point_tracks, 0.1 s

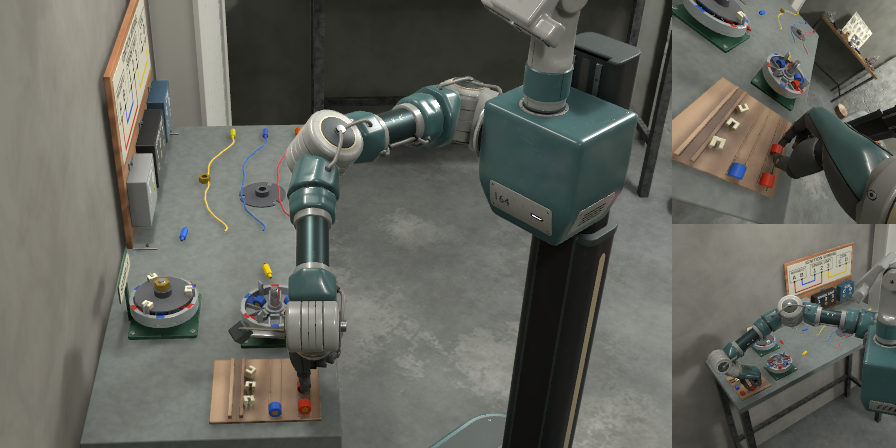R -47 243 1503, 0 83 56, 0 -56 83, 3, tips 15 33 124, 16 58 125, 6 44 73, -10 40 64, -21 39 58. Base. Camera 1063, 1 -83 -55
0: (303.6, 319.0, 1.436)
1: (304.7, 383.8, 1.493)
2: (305.1, 373.6, 1.512)
3: (0.015, 0.033, 0.124)
4: (0.016, 0.058, 0.125)
5: (0.006, 0.044, 0.073)
6: (-0.010, 0.040, 0.064)
7: (-0.021, 0.039, 0.058)
base: (0.000, 0.000, 0.000)

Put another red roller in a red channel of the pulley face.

0: (303.2, 313.3, 1.431)
1: (304.0, 377.9, 1.490)
2: (304.3, 369.0, 1.506)
3: (0.016, 0.046, 0.119)
4: (0.018, 0.046, 0.120)
5: (0.006, 0.044, 0.070)
6: (-0.010, 0.040, 0.061)
7: (-0.021, 0.040, 0.056)
